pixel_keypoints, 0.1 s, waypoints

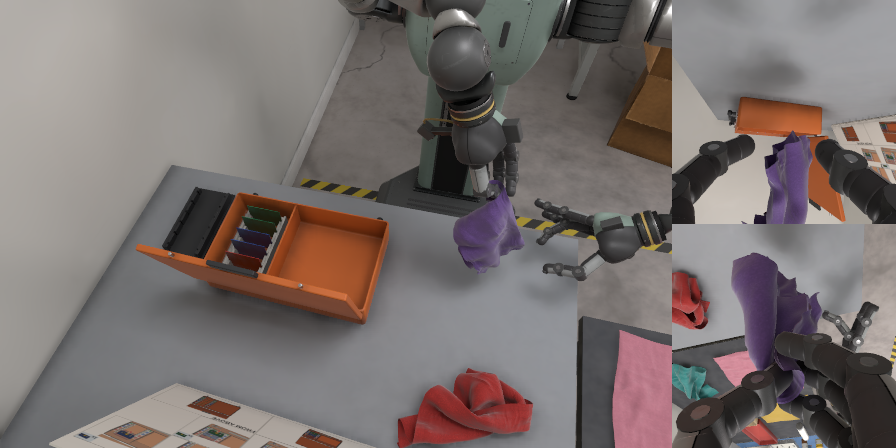R 250 -56 722, 42 65 64, 46 -76 47, 0, tips 0 -3 143, 23 4 144, 0 14 147, -23 1 144. L 402 55 865, -80 29 53, -6 84 -55, 42, tips 0 31 144, 23 -100 132, 0 -28 146, -23 -100 132. Base. Camera 896, -9 -55 -83

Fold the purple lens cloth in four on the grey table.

R640358500t500507496i500500500m500490497r500500499 L777511506712563501704518505t500499499i500497497m500500500r500497497 B500500500
